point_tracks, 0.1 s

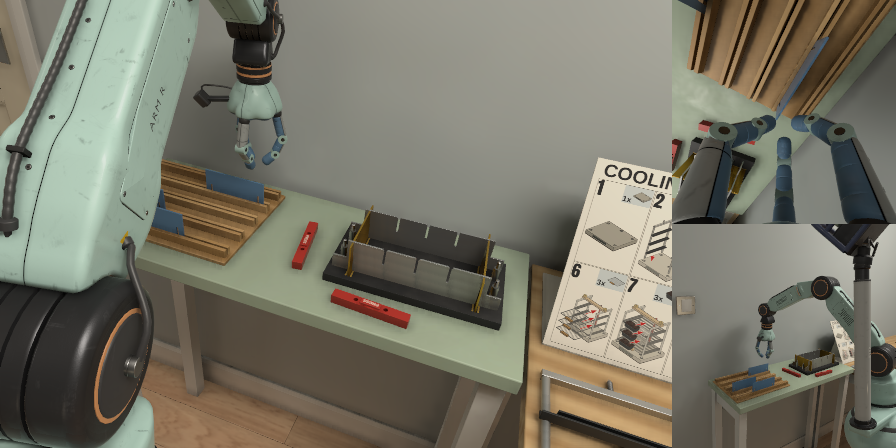R -151 -125 922, -8 82 57, 35 -51 79, 22, tips 0 -19 146, 16 9 146, -16 10 146. Base. Camera 528, 8 -82 -57
0: (253.7, 95.0, 0.854)
1: (249.5, 161.3, 0.905)
2: (260.1, 152.2, 0.938)
3: (0.000, -0.019, 0.146)
4: (0.016, 0.009, 0.146)
5: (-0.016, 0.010, 0.146)
base: (0.000, 0.000, 0.000)

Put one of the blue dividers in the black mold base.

0: (235.8, 96.6, 0.868)
1: (232.4, 161.7, 0.920)
2: (243.4, 152.7, 0.953)
